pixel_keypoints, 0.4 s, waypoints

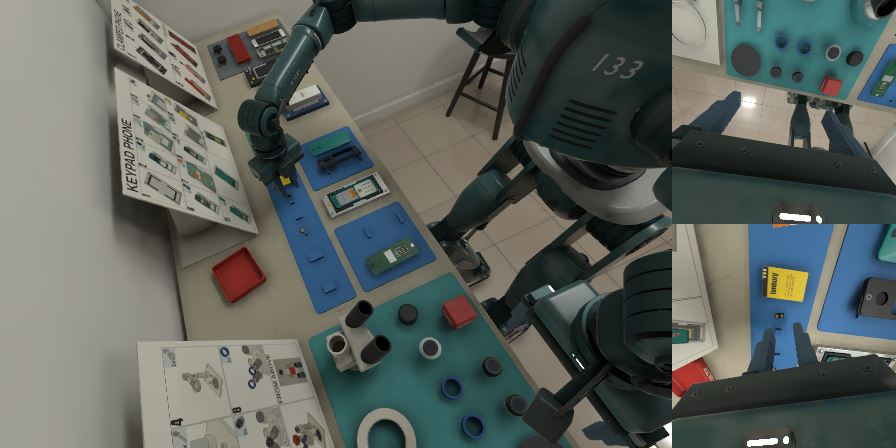R -113 -89 815, 15 52 84, 72 -64 27, 26. L 240 160 374, 15 52 84, -37 -76 54, 110. Base. Camera 665, -15 -52 -84

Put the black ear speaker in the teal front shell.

R435397515442455515458440511 L774681500 B500500500
